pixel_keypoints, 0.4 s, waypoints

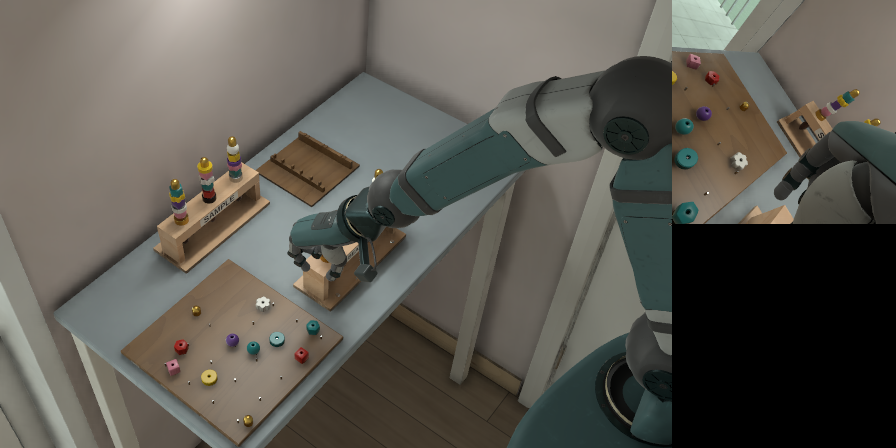R -27 68 1258, 2 60 80, -92 -30 25, 15, tips 15 26 124, 16 68 125, 6 44 74. Base. Camera 1090, 2 -67 -74

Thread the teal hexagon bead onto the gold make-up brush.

R471573515487641515463631514t500500500i500500500m500500500 B500500500
